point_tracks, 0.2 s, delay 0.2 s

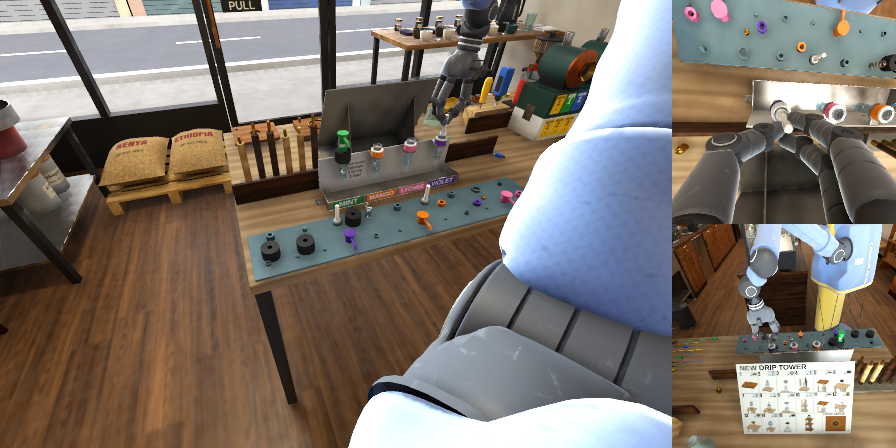R 331 -323 909, -12 80 59, -94 11 -34, 0, tips 0 -10 175, 15 13 178, -15 4 175. Base. Camera 1373, 0 -75 -66
0: (459.0, 72.6, 0.839)
1: (447.4, 116.1, 0.913)
2: (442.0, 116.0, 0.906)
3: (0.000, -0.010, 0.175)
4: (0.015, 0.013, 0.178)
5: (-0.015, 0.004, 0.175)
base: (0.000, 0.000, 0.000)

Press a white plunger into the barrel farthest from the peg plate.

0: (458.7, 74.0, 0.841)
1: (447.1, 117.3, 0.915)
2: (441.8, 117.3, 0.908)
3: (0.000, 0.001, 0.171)
4: (0.015, -0.001, 0.172)
5: (-0.015, 0.001, 0.174)
